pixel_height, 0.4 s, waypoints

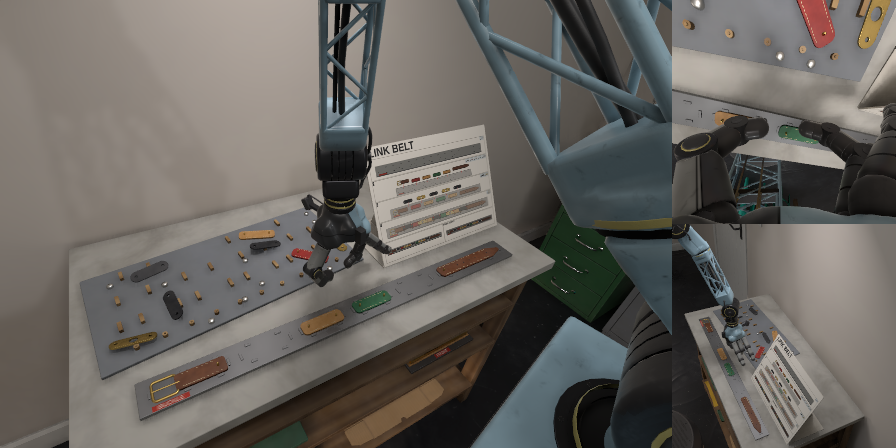R 38 552 581, 5 100 3, 73 -6 68, 36, tips 0 -31 158, 30 124 157, 0 29 160, -30 123 159. Camera 633, 3 59 81, 100 -6 0

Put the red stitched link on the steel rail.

R311253064500440501501t500500500i500500500m500499500r500502498
